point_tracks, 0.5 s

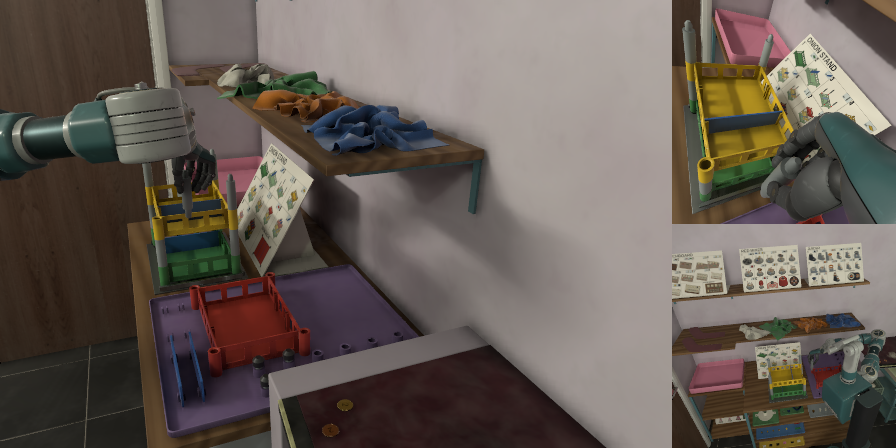R -349 -88 1202, -25 84 48, 33 -39 86, 15, tips 15 32 124, 22 60 125, 4 63 126, -12 55 121, -28 57 109. Base. Camera 679, 1 -92 -38
0: (190.2, 137.2, 1.145)
1: (179.6, 187.4, 1.187)
2: (188.3, 182.5, 1.217)
3: (0.015, 0.032, 0.124)
4: (0.022, 0.060, 0.125)
5: (0.004, 0.063, 0.126)
6: (-0.012, 0.055, 0.121)
7: (-0.028, 0.057, 0.109)
base: (0.000, 0.000, 0.000)

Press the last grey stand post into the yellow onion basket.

0: (157.5, 131.2, 1.188)
1: (149.4, 179.9, 1.230)
2: (153.3, 177.1, 1.249)
3: (0.016, 0.047, 0.120)
4: (0.020, 0.050, 0.122)
5: (0.005, 0.056, 0.123)
6: (-0.013, 0.055, 0.121)
